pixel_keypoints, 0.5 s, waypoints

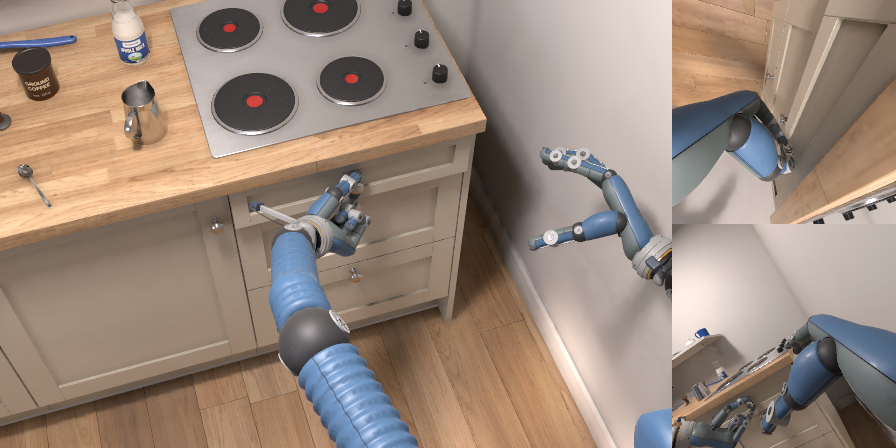R 416 -50 1838, -91 -7 42, 19 -94 27, 154, tips 26 -17 196, 37 167 199, 7 168 200, -22 168 194. L 41 -79 2055, 50 -71 49, -8 -60 -80, 12, tips 26 -47 197, 29 -98 198, 11 -72 101, -18 -69 90. Camera 2385, -3 -60 -80

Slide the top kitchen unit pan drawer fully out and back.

R769466499701523499713401499 L488490507514425507515441509t500503500i500497500m500500500r500500500
